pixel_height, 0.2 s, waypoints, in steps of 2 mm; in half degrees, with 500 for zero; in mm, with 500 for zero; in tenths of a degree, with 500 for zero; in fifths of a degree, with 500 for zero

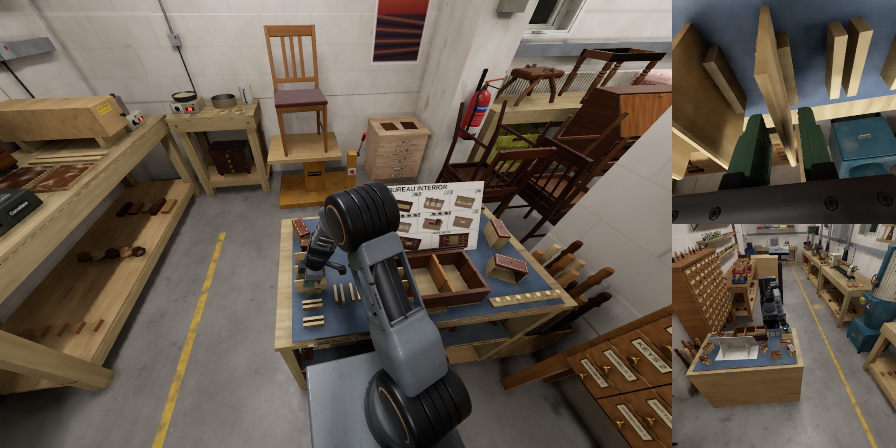R -99 706 433, -27 96 -4, 14 0 -99, 26. Base. Head -11 45. Camera 1562, 0 70 71, 100 0 0

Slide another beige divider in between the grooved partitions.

R308280425500500500500 B500500500
